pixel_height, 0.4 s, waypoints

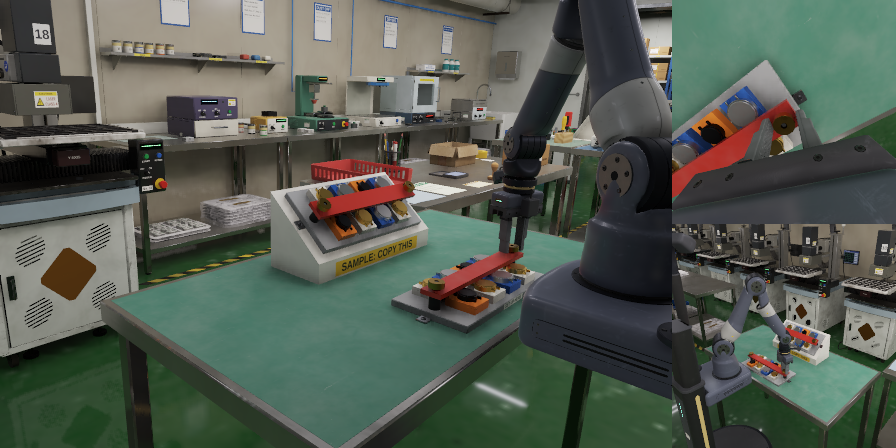R 394 338 1084, 0 100 1, 87 0 50, 36. Base. Camera 404, 1 27 96, 100 -3 0

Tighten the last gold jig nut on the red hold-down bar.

R511245065500481500481 B500500500
